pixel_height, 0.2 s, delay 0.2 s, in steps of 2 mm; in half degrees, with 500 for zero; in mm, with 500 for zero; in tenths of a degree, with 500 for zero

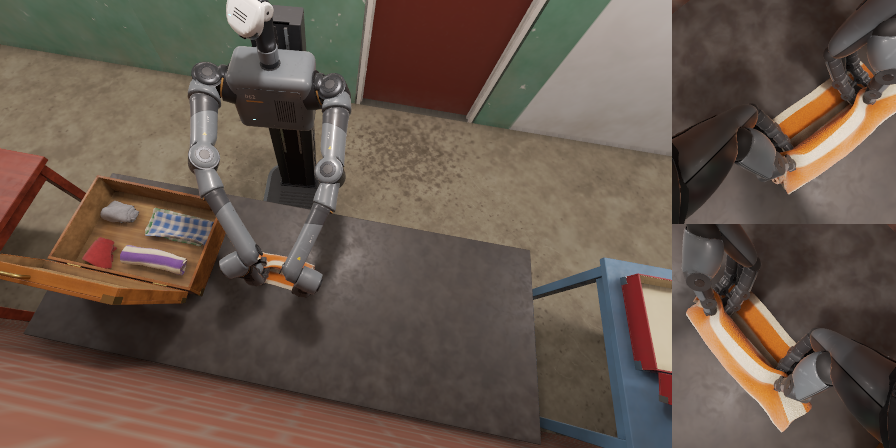R -244 1201 327, 17 72 67, 11 66 -74, 1, tips 16 37 123, 24 55 125, 6 55 124, -13 49 121. L -101 1201 292, 2 73 69, 31 -66 69, 7, tips 17 -32 124, 24 -54 125, 6 -56 124, -13 -49 119. Base. Camera 1999, 2 92 39, 100 -3 0

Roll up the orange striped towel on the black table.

R263265401500500501524t500481501i502518500m500514500r498524500 L301275402500500500519t500513499i502482500m500484500r498474503 B500500500
